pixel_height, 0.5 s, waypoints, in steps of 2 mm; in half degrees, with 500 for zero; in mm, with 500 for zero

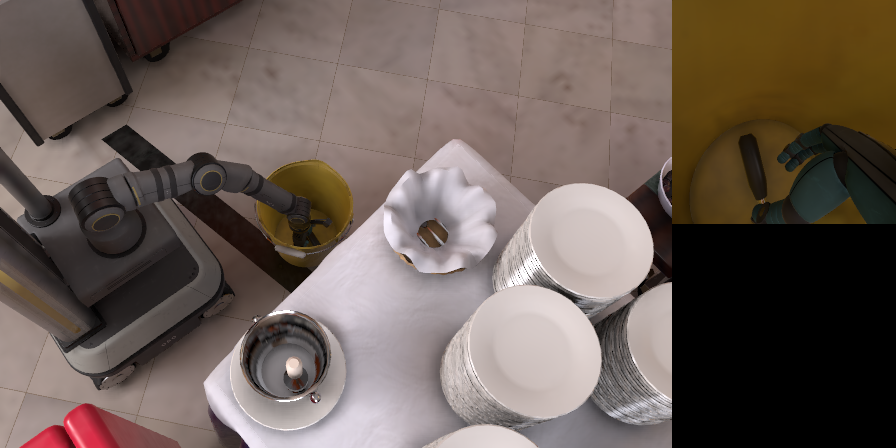R -22 1852 758, 31 80 51, -41 60 -69, 47, tips 13 9 104, 18 69 105, 3 69 105. Camera 1949, 3 92 39, 100 -3 0

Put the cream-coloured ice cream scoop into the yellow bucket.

R308215115500500500501t500500500i500501500m500500500
